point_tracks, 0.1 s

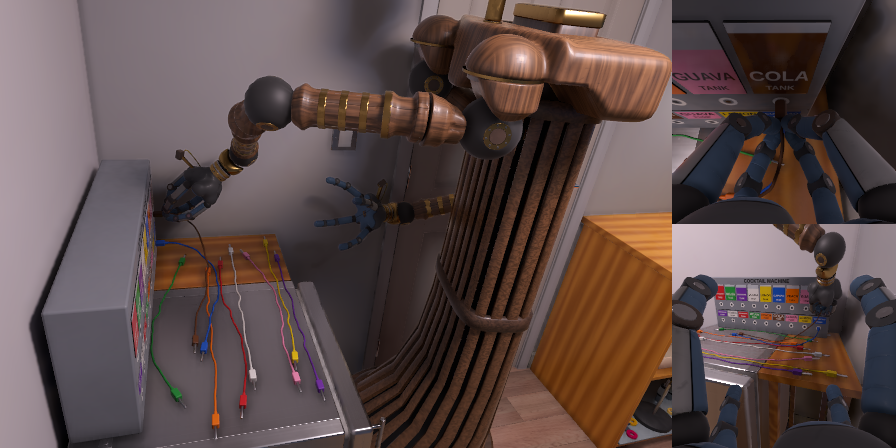R 3 -34 1512, -82 1 -57, -54 31 78, 195, tips 0 -110 179, 109 0 179, 0 109 179, -109 0 179. L -489 -36 1407, -80 60 8, -57 -79 22, 5, tips 0 9 177, 11 -8 176, -1 -15 180, -16 0 178. Base. Camera 810, 10 -89 -45
0: (365.9, 212.3, 1.581)
1: (355.9, 200.3, 1.428)
2: (318.2, 222.6, 1.596)
3: (0.000, -0.110, 0.179)
4: (0.109, 0.000, 0.179)
5: (0.000, 0.109, 0.179)
6: (-0.109, 0.000, 0.179)
10: (199.2, 185.6, 1.397)
11: (165.3, 207.2, 1.409)
12: (169.5, 213.9, 1.404)
13: (0.000, 0.009, 0.177)
14: (0.011, -0.008, 0.176)
15: (-0.001, -0.015, 0.180)
16: (-0.016, 0.000, 0.178)
base: (0.000, 0.000, 0.000)

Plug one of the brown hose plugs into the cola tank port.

0: (365.6, 212.4, 1.580)
1: (355.5, 200.4, 1.427)
2: (317.9, 222.7, 1.596)
10: (197.6, 186.6, 1.395)
11: (163.5, 208.3, 1.406)
12: (167.5, 214.6, 1.401)
13: (0.000, 0.013, 0.178)
14: (0.013, -0.001, 0.178)
15: (0.000, -0.012, 0.178)
16: (-0.017, 0.000, 0.178)
